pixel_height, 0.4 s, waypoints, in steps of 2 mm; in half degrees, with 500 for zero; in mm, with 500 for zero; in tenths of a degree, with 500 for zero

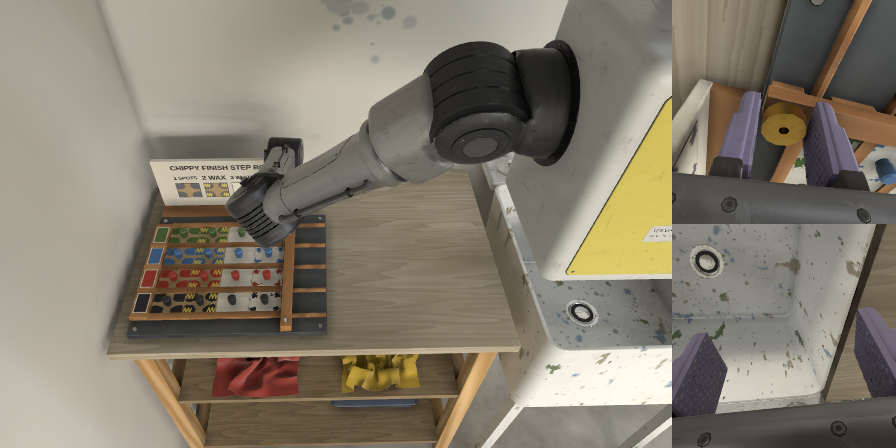R 565 715 642, -13 99 -2, -95 -13 -27, 94. L -108 868 844, 0 100 0, 12 0 -99, 34. Base. Camera 1743, 0 74 67, 100 0 0

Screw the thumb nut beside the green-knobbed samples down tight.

R619227514 L290207437500425500484 B500500500
